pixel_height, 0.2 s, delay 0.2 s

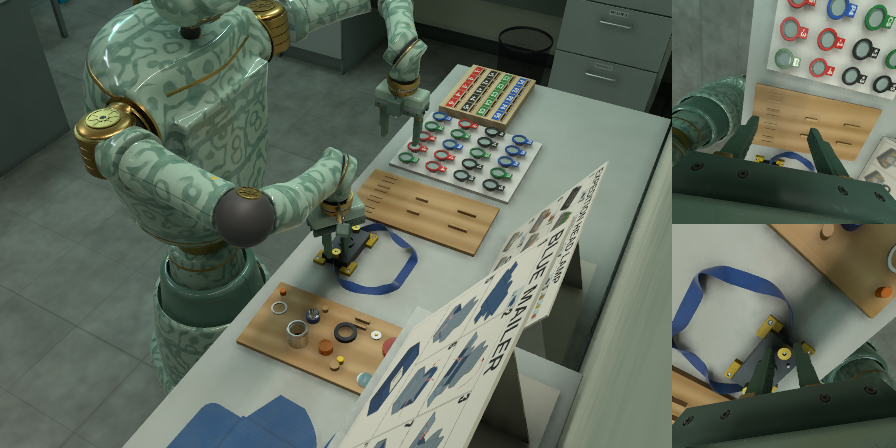R -15 1006 1010, 0 100 0, -92 0 -38, 27. L 131 897 1263, 0 100 0, 86 0 -50, 68. Base. Camera 1049, -1 68 73, 100 2 0

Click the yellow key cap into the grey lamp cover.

R335247045500500500505 L399134152 B500500500
